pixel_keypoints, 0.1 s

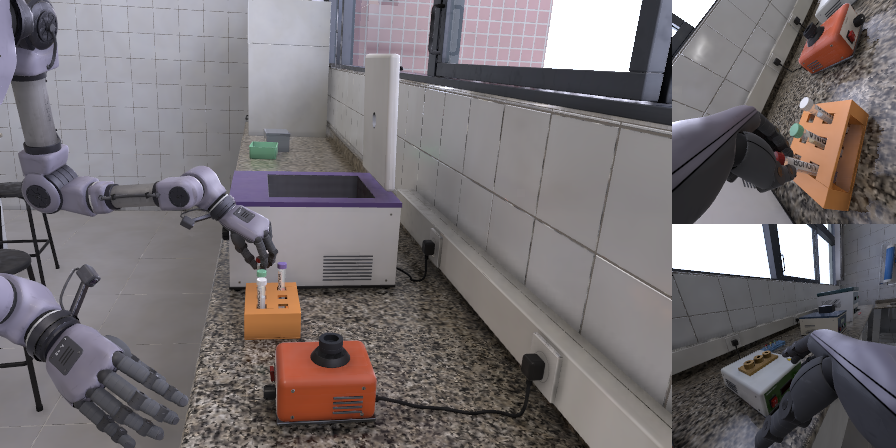R -210 206 670, 73 58 36, 44 0 -90, 96, tips 15 -12 123, 26 105 124, 5 106 125, -16 106 122, -40 102 103. L -171 91 1229, 22 85 48, -88 -4 47, 9, tips 15 -34 124, 21 -58 126, 5 -59 125, -12 -41 58, -27 -39 53. Base. Camera 1391, 4 -96 -29

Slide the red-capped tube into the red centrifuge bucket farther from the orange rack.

R241675500 L407465490420534489427535492t501491497i500505498m500504499r500499498l500499498 B500500500
